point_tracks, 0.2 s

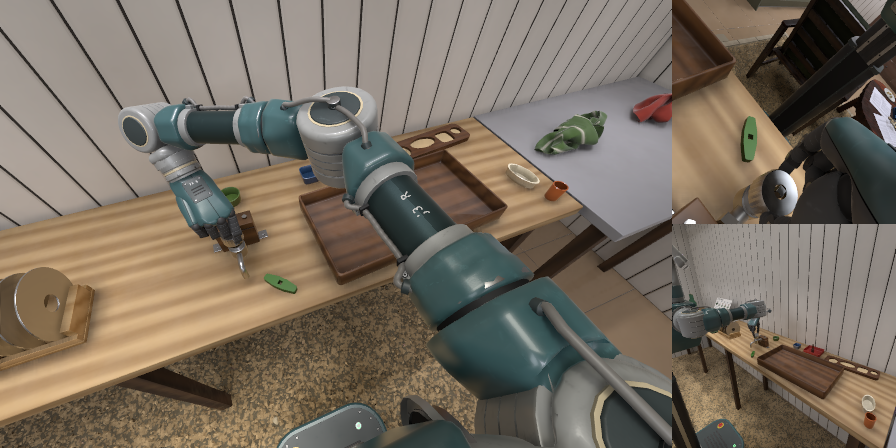R -216 16 562, -1 61 79, 66 60 -45, 22, tips 15 21 124, 15 72 125, 6 44 63, -10 42 56, -22 42 51. Base. Head -21 52. Camera 578, 0 -61 -79
0: (207.6, 189.0, 0.466)
1: (223.9, 224.5, 0.571)
2: (233.9, 237.0, 0.552)
3: (0.015, 0.021, 0.124)
4: (0.015, 0.072, 0.125)
5: (0.006, 0.044, 0.063)
6: (-0.010, 0.042, 0.056)
7: (-0.022, 0.042, 0.051)
base: (0.000, 0.000, 0.000)
head: (-0.367, 0.909)

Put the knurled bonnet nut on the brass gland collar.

0: (208.6, 191.2, 0.470)
1: (226.3, 228.2, 0.571)
2: (232.7, 236.2, 0.559)
3: (0.017, 0.044, 0.118)
4: (0.018, 0.049, 0.119)
